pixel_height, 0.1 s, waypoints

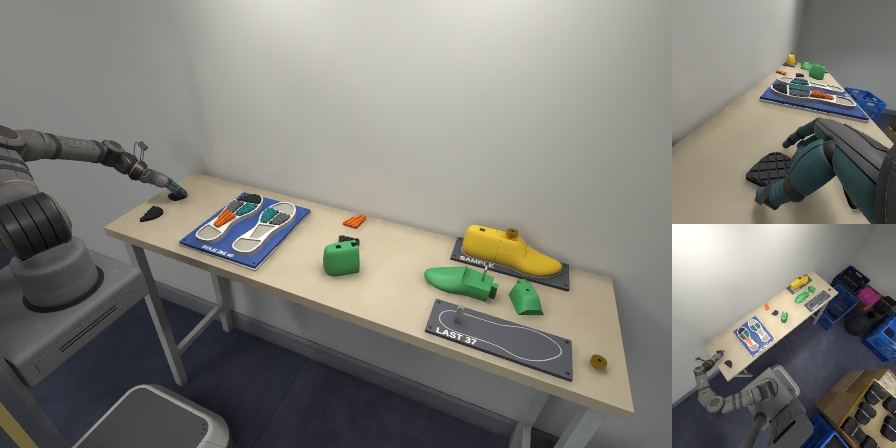R -506 640 1113, 34 81 48, 81 0 -58, 41, tips 12 3 105, 13 76 105, 6 37 62. Base. Camera 662, 0 57 82, 100 -1 0

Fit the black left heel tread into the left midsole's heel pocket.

R177192012500500500494t500504500i500495500m500500500 B500501500
